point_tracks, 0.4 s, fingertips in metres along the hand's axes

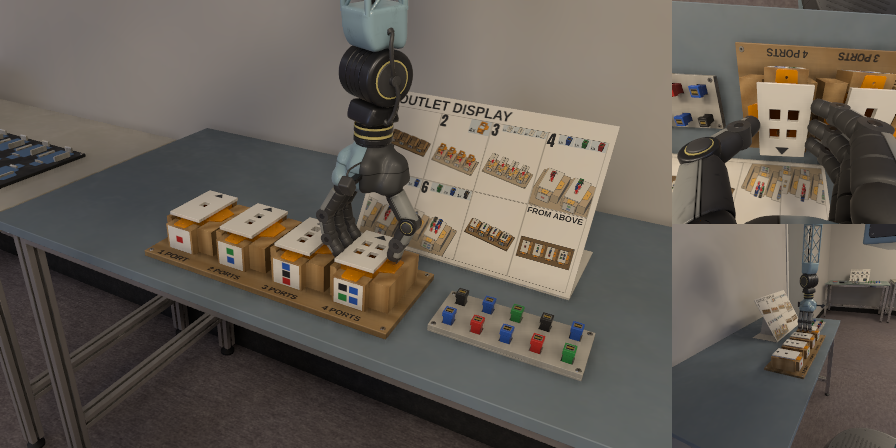R 56 31 998, 0 89 46, -87 -23 44, 65, tips 0 -45 176, 30 43 178, 0 43 178, -30 43 178. Camera 577, 1 -89 -46
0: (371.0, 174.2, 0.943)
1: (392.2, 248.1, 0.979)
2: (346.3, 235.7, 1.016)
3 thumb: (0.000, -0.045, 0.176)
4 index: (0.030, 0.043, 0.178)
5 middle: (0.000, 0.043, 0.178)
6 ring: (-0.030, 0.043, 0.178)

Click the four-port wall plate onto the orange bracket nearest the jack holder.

0: (371.0, 176.0, 0.945)
1: (388.1, 248.6, 0.984)
2: (350.0, 238.3, 1.015)
3 thumb: (0.000, -0.042, 0.175)
4 index: (0.030, 0.040, 0.178)
5 middle: (0.000, 0.040, 0.178)
6 ring: (-0.030, 0.040, 0.178)
